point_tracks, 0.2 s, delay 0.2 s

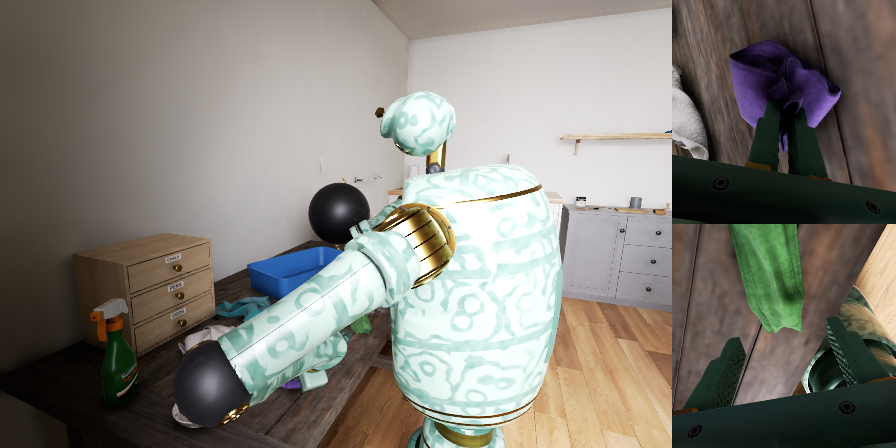R 85 237 1118, 2 98 20, 99 -5 15, 70. L -90 342 853, -32 56 76, 33 82 -47, 9. Base. Camera 539, 0 -98 -19
0: (363.0, 263.5, 1.094)
1: (348.4, 302.7, 1.111)
2: (377.5, 300.4, 1.124)
10: (309.5, 356.2, 0.761)
11: (297.6, 377.5, 0.846)
12: (294.1, 364.9, 0.860)
base: (0.000, 0.000, 0.000)

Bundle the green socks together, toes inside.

10: (309.3, 354.5, 0.761)
11: (298.0, 378.4, 0.843)
12: (293.2, 361.0, 0.862)
